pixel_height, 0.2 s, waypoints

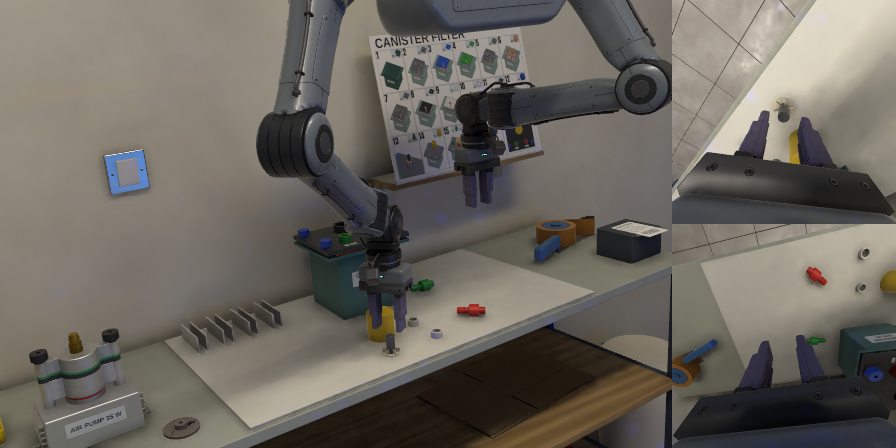R 289 413 1561, 0 100 0, -85 0 -52, 34. L 52 578 1295, 0 100 0, -88 0 47, 41. Base. Camera 651, -3 27 96, 100 9 0

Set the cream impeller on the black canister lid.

R477199238 L388329058 B500500500
